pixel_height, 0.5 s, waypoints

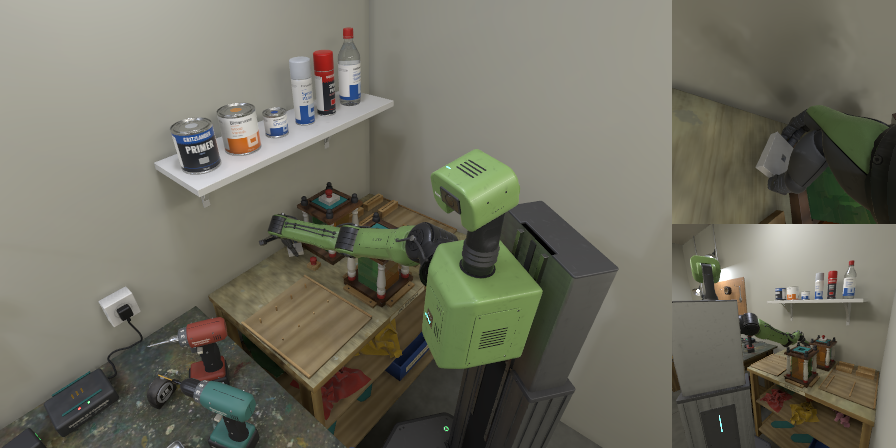R -213 1019 1265, 31 95 7, -21 0 98, 52, tips 15 12 124, 24 78 125, 7 79 126, -10 37 59. Base. Camera 1067, -3 58 81, 100 5 0

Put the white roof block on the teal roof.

R263269076495451507485t502534492i498483497m499483496r500500500 B500500500
